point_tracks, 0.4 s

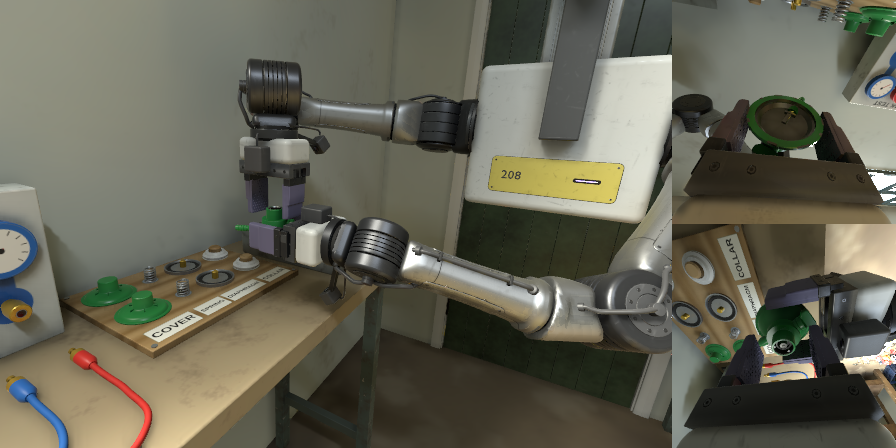R -95 -27 524, -4 96 27, 87 17 -47, 58. L -95 8 533, -87 -17 46, -49 22 -84, 78. Base. Camera 294, 4 -96 -27
0: (273.2, 125.7, 0.492)
1: (255.3, 202.1, 0.542)
2: (294.1, 209.1, 0.505)
10: (341.7, 242.6, 0.478)
11: (254.1, 235.7, 0.492)
12: (293.8, 221.4, 0.575)
base: (0.000, 0.000, 0.000)

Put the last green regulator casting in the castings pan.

0: (273.0, 127.6, 0.493)
1: (264.6, 205.4, 0.533)
2: (283.4, 208.8, 0.516)
10: (341.6, 242.4, 0.477)
11: (256.4, 234.5, 0.496)
12: (292.0, 221.7, 0.570)
